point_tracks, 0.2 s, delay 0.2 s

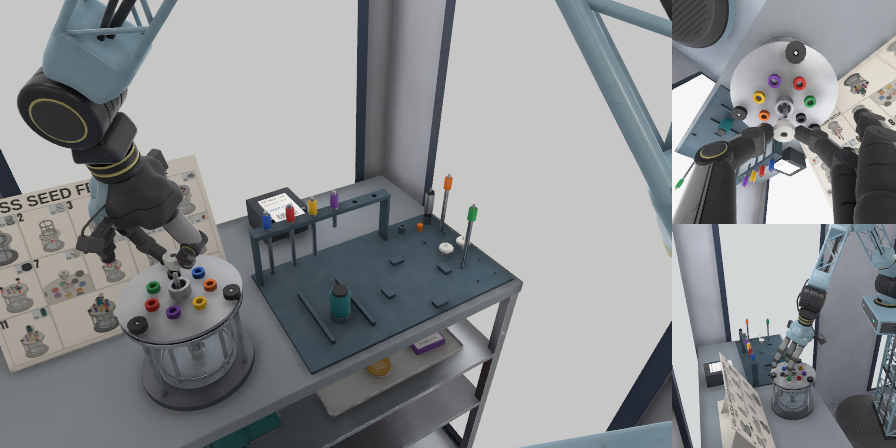R -250 44 693, 8 64 76, -94 -21 28, 25, tips 0 -25 176, 30 99 175, 0 23 178, -30 95 176. Camera 690, -1 -82 -58
0: (136.9, 198.0, 0.601)
1: (182.3, 255.4, 0.687)
2: (157.5, 248.8, 0.699)
3: (0.000, -0.025, 0.176)
4: (0.030, 0.099, 0.175)
5: (0.000, 0.023, 0.178)
6: (-0.030, 0.095, 0.176)

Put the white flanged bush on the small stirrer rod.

0: (138.7, 210.7, 0.607)
1: (177.7, 265.6, 0.694)
2: (161.2, 260.8, 0.702)
3: (0.000, -0.015, 0.173)
5: (0.000, 0.008, 0.173)
